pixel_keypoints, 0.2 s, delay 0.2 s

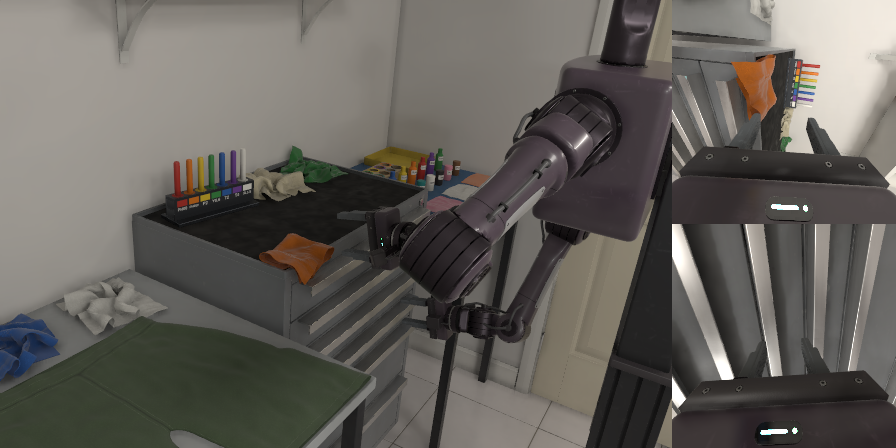R 187 230 1621, -83 -7 55, 11 95 28, 49. L 22 20 1220, -75 -7 66, -12 -96 -23, 66. Base. Camera 1545, 7 -92 -39

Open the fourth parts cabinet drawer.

R608660510 L555552515 B500500500
